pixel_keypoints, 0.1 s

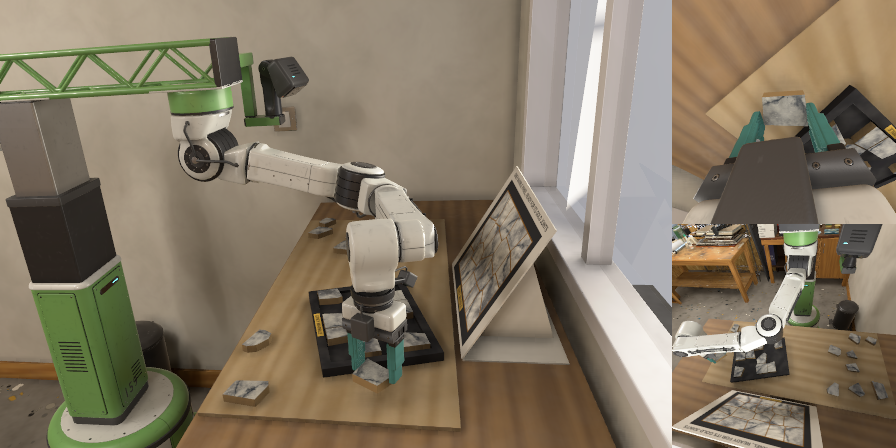R 68 241 883, 7 93 35, -82 -15 56, 61. Base. Camera 605, -7 -93 -35

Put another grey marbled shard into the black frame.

R537590541559688546522675532 B500500500
